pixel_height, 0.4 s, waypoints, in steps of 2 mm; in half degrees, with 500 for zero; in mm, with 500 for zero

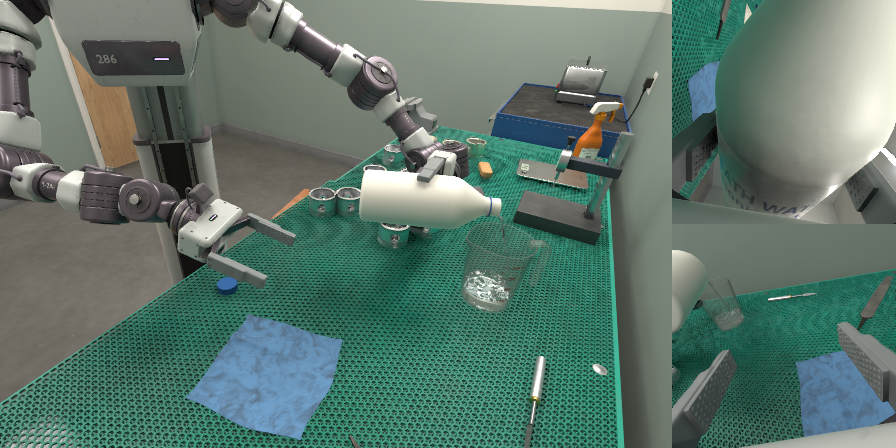R -88 370 476, 92 27 -27, -28 0 -96, 104. L 168 328 594, -49 1 -87, -3 -100 1, 95. Camera 1294, 2 54 84, 100 -3 0

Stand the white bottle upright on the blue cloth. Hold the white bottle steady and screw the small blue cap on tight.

R273256462 L419205480496500481492
